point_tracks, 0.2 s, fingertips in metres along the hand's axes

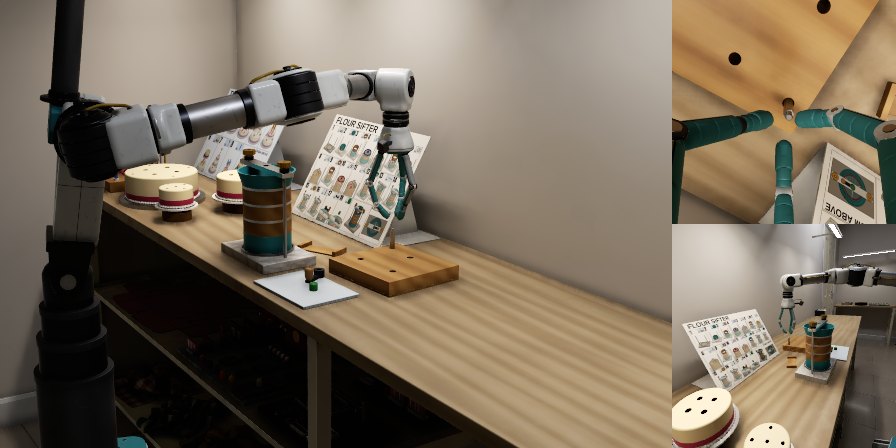R 135 -25 2196, 0 97 26, -60 -21 77, 22, tips 0 -17 200, 15 9 200, -15 8 200. Base. Camera 674, 0 -96 -26
0: (394.3, 160.7, 2.165)
1: (399.7, 214.0, 2.180)
2: (387.8, 210.4, 2.212)
3 thumb: (0.000, -0.017, 0.200)
4 index: (0.015, 0.009, 0.200)
5 middle: (-0.015, 0.008, 0.200)
base: (0.000, 0.000, 0.000)

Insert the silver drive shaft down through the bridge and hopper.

0: (393.9, 161.6, 2.166)
1: (399.3, 214.8, 2.181)
2: (387.5, 211.2, 2.213)
